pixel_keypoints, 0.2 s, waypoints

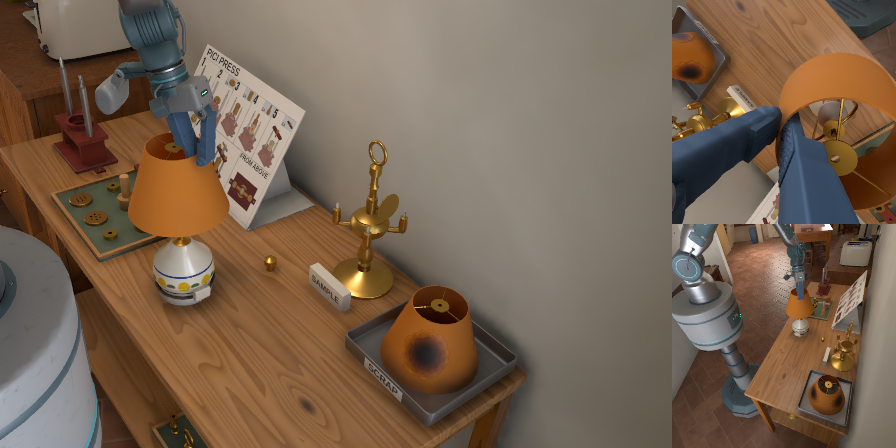R -237 -107 1186, 22 85 48, -89 -3 45, 5. Base. Camera 948, 7 -80 -59

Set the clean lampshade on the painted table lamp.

R340312501368409502359409500 B500500500
